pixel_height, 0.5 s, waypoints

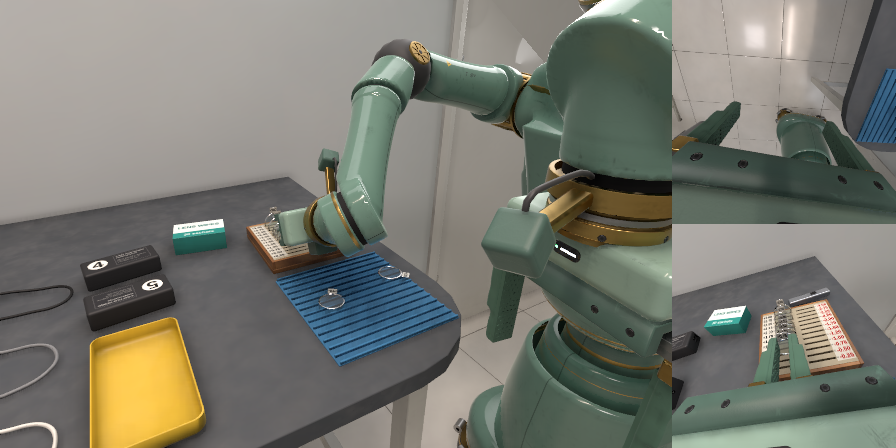R -67 287 615, -41 42 81, 89 0 46, 13. L 156 222 218, 0 100 0, -33 0 94, 110. Camera 358, 0 42 91, 100 1 0

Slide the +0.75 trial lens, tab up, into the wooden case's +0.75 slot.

R295226067502500501497 L558377136500500500500
